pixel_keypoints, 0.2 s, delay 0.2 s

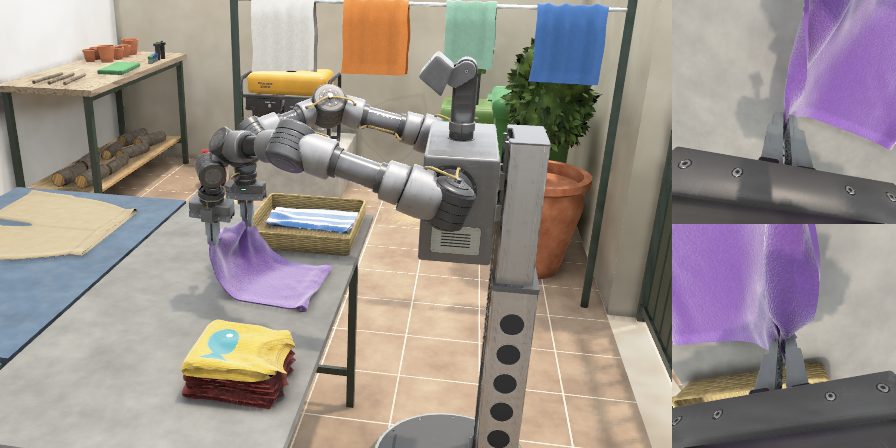R -262 -7 2132, 1 95 32, -99 -4 16, 6. L -332 42 1937, -6 86 50, 98 14 -12, 4. Base. Camera 923, 1 -93 -37

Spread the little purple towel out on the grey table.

R399453509403510509397510508 L365486512365544513360541512 B500500500
